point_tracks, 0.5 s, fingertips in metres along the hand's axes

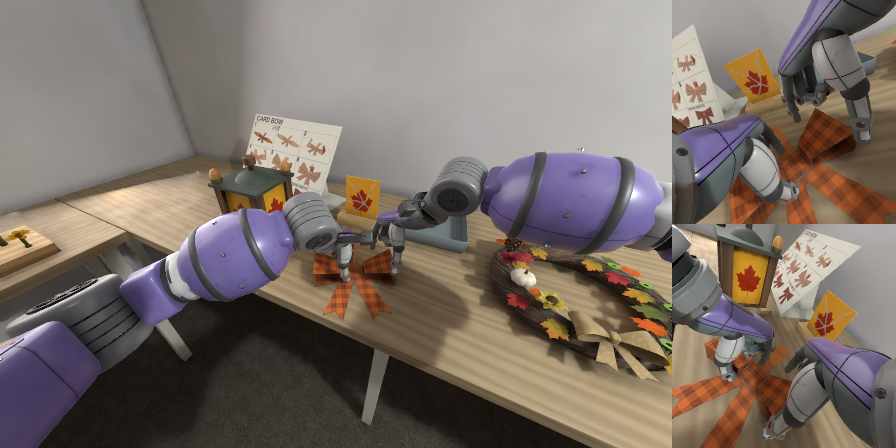R 104 70 498, -15 89 43, -34 -46 82, 53, tips 15 -1 125, 15 92 125, 6 44 74, -10 40 66. L 29 101 520, 18 83 53, -18 55 -81, 29, tips 15 -18 124, 15 -79 125, 6 -44 74, -10 -40 66. Base. Camera 403, 0 -83 -56
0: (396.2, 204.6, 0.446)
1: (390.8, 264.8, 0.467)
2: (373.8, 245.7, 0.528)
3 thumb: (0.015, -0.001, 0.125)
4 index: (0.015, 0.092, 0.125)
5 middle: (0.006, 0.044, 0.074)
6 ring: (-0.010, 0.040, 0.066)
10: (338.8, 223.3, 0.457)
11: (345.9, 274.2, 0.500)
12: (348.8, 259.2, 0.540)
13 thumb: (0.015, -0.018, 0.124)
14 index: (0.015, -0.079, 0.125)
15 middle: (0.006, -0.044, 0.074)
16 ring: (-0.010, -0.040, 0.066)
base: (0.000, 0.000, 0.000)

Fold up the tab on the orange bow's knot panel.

0: (374.0, 192.2, 0.485)
1: (369.5, 244.9, 0.521)
2: (362.0, 233.3, 0.564)
3 thumb: (0.015, 0.014, 0.109)
4 index: (0.016, 0.077, 0.107)
5 middle: (0.006, 0.044, 0.075)
10: (337.5, 232.2, 0.415)
11: (347.1, 287.0, 0.457)
12: (349.4, 268.7, 0.499)
13 thumb: (0.015, -0.014, 0.124)
15 middle: (0.006, -0.044, 0.075)
